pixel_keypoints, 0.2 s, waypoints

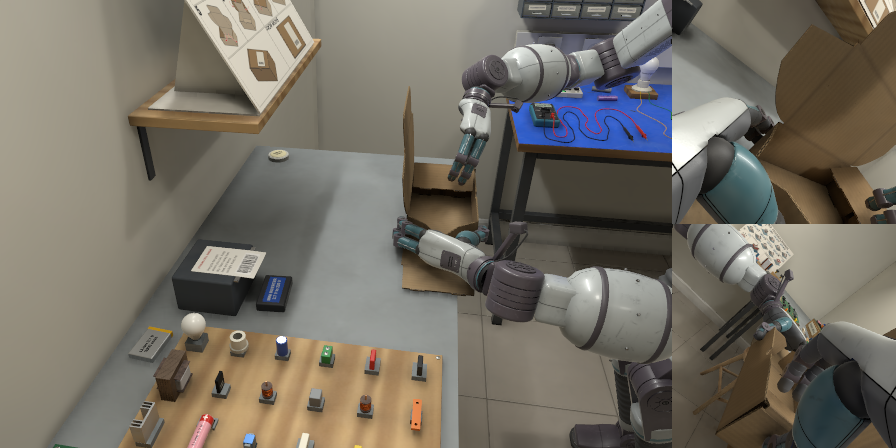R 282 -116 1262, -33 91 27, -17 22 -96, 52, tips 21 23 153, 30 95 155, 6 95 154. L 219 9 1131, 16 -32 93, 99 8 -14, 119, tips 24 20 148, 31 -142 144, 7 -142 148. Base. Camera 1467, -1 -84 -55

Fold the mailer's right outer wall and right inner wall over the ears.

R642350496621422495621428507t501512498i500493499m500497500 L606535499640508499571500500t500500499i500500499m500499499
